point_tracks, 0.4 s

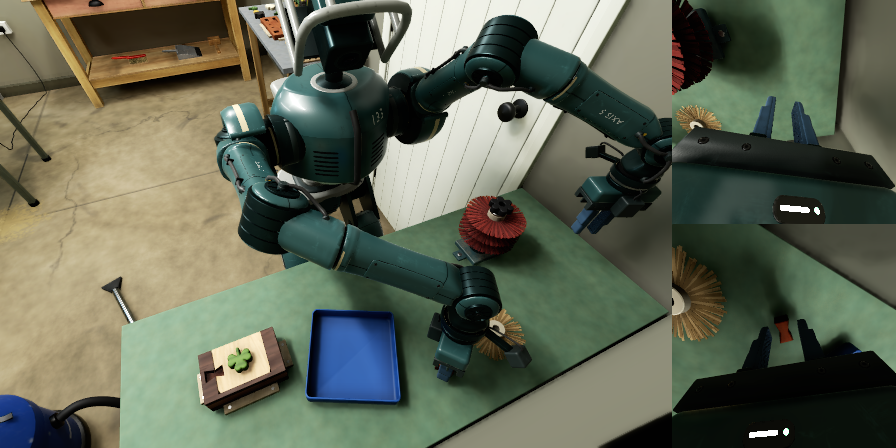R 204 255 585, 4 76 65, -48 59 -65, 38. L 527 6 670, 0 66 75, 100 0 -1, 24. Base. Camera 638, 0 -66 -75
0: (460.1, 326.3, 0.506)
1: (450.0, 348.8, 0.603)
2: (442.1, 376.1, 0.566)
10: (624.2, 182.9, 0.579)
11: (595.9, 225.9, 0.670)
12: (574.8, 225.9, 0.670)
base: (0.000, 0.000, 0.000)

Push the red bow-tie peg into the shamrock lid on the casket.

0: (459.7, 326.9, 0.508)
1: (447.3, 357.7, 0.592)
2: (444.6, 367.2, 0.579)
